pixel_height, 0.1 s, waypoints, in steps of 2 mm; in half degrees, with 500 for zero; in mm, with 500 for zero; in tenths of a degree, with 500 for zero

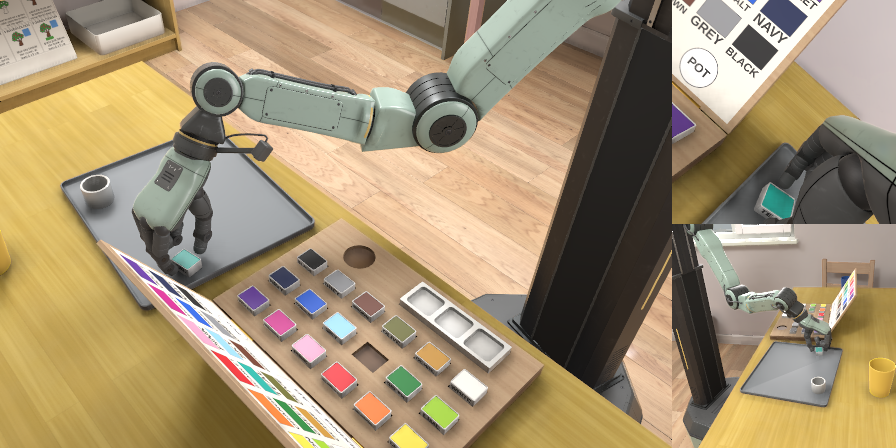R -231 712 687, 0 100 0, -63 0 -78, 21, tips 20 28 148, 20 84 150, 8 52 90, -14 48 80. Base. Camera 1607, 0 68 73, 100 0 0

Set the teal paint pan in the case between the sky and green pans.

R184254447500501500489t500508500i500496500m500500500r500500500
